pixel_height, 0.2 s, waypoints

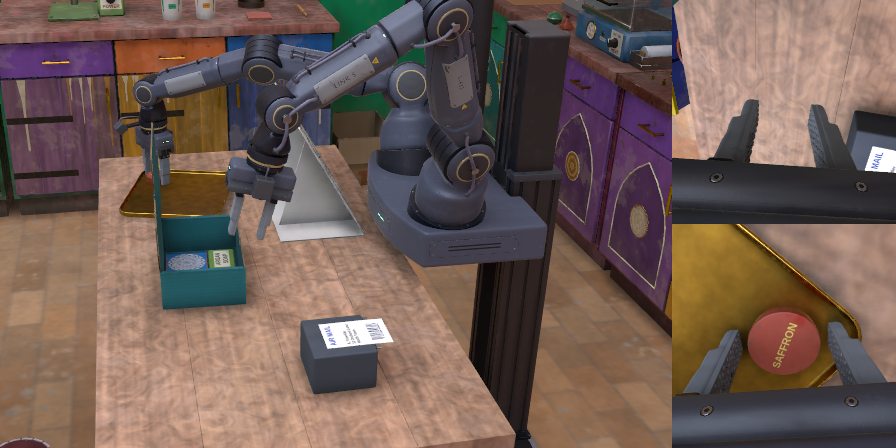R -433 905 2134, 0 100 0, -64 0 76, 70. L -139 703 1425, -25 97 -5, 95 26 19, 40. Base. Camera 923, 1 44 90, 100 -2 0

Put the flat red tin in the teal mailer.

R156174019500500500478 L246228220 B500500500
